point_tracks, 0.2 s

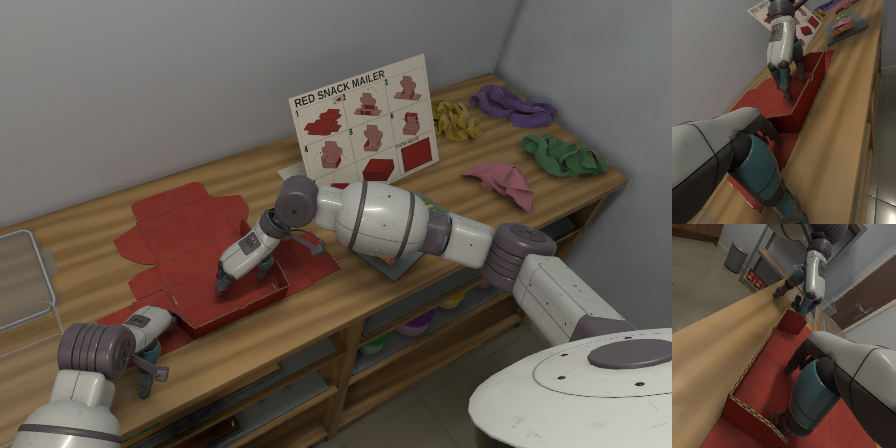R -206 129 1216, -20 53 82, -84 35 -42, 49, tips 21 11 153, 22 105 155, 8 55 93. L -346 257 1082, -10 66 75, -16 73 -66, 85, tips 21 14 152, 22 -129 153, 8 -54 93. Base. Camera 1034, 10 -66 -75
0: (244.5, 255.6, 1.117)
1: (255.1, 276.0, 1.230)
2: (226.5, 288.2, 1.201)
3: (0.021, 0.011, 0.153)
4: (0.022, 0.105, 0.155)
5: (0.008, 0.055, 0.093)
10: (148.1, 322.7, 0.993)
11: (147.1, 379.6, 1.048)
12: (167.1, 331.7, 1.117)
13: (0.021, 0.014, 0.152)
14: (0.022, -0.129, 0.153)
15: (0.008, -0.054, 0.093)
base: (0.000, 0.000, 0.000)

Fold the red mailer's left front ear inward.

0: (244.1, 260.8, 1.131)
1: (255.6, 280.5, 1.244)
2: (226.7, 293.4, 1.215)
3: (0.024, 0.011, 0.153)
4: (0.024, 0.109, 0.155)
10: (150.0, 313.4, 1.007)
11: (144.4, 368.9, 1.062)
12: (173.0, 324.3, 1.131)
13: (0.022, 0.015, 0.152)
14: (0.022, -0.130, 0.152)
